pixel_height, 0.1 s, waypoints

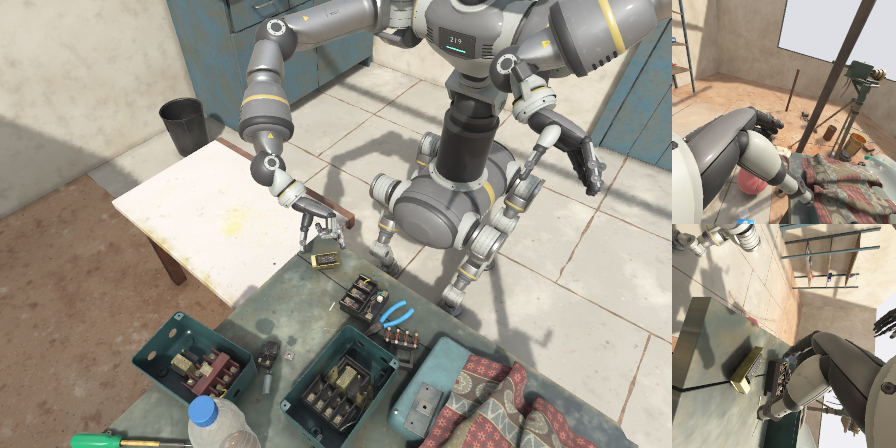R -43 676 547, 9 71 -70, 99 0 13, 50, tips 13 -3 105, 13 81 105, 5 37 63, -8 34 56, -18 33 50. L 325 413 455, -26 56 -78, -94 3 34, 81, tips 13 10 103, 18 -89 104, 3 -89 105, -11 -90 102, -24 -88 86. Camera 739, -2 74 67, 100 2 0

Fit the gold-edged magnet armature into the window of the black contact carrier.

R322248055500500500497t500503500i500497500m500500500r500500501l500500500 L558179327
